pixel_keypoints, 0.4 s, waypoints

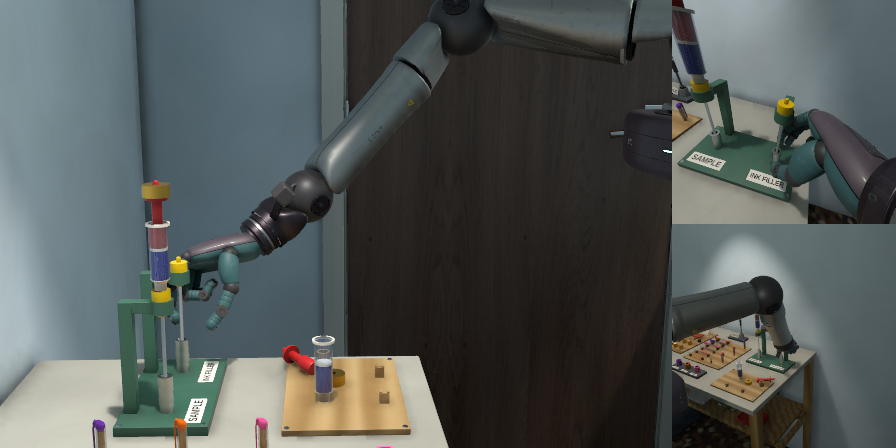R -191 126 1162, -19 93 -31, -98 -20 -1, 34, tips 15 22 124, 24 72 125, 6 72 125, -10 40 66, -21 39 60. Base. Camera 446, -1 -98 -21

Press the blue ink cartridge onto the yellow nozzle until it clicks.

R395506506401638511351623511t500492500i500508500m500508500r500500500l500500500 B500500500
